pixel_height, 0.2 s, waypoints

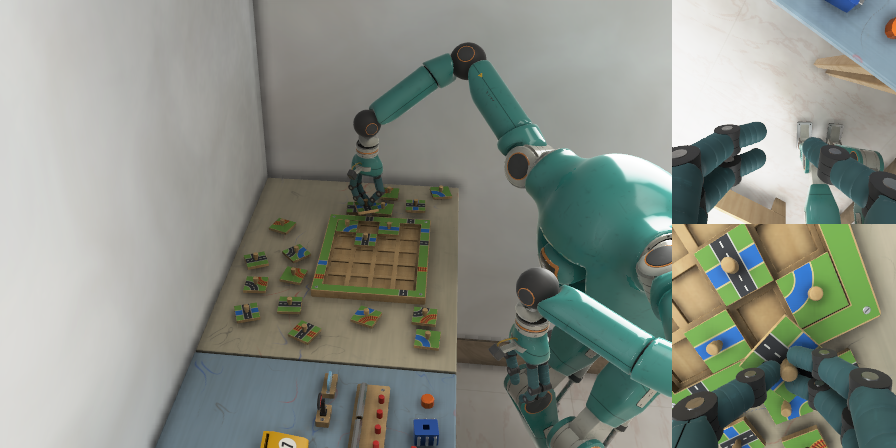R 62 1118 1758, 0 100 0, -84 0 54, 2, tips 0 -10 145, 12 11 147, -12 8 147. L 328 1059 1003, 0 100 -1, -37 1 93, 27, tips 0 23 145, 12 -21 146, -12 -21 146. Base. Camera 1199, -1 56 83, 100 2 0

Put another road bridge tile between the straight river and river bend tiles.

R368207075499528499498t500502499i500498499m500498500 L521385140500500500501t500500500i500500500m500500500 B500500500
